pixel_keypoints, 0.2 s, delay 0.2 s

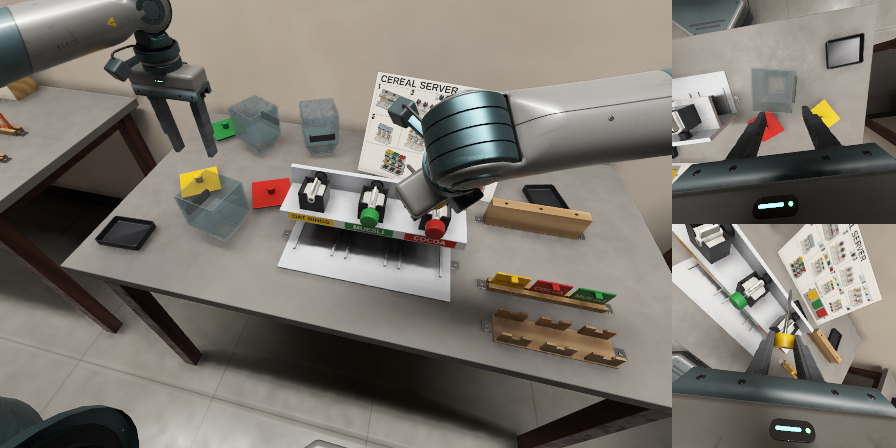R 167 -44 540, 20 11 97, 83 -55 -10, 34. L -299 -163 687, 0 66 75, -97 -18 15, 66. Base. Camera 639, 0 -66 -75

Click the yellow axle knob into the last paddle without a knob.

R528481516511494511523494524 L338303500 B500500500
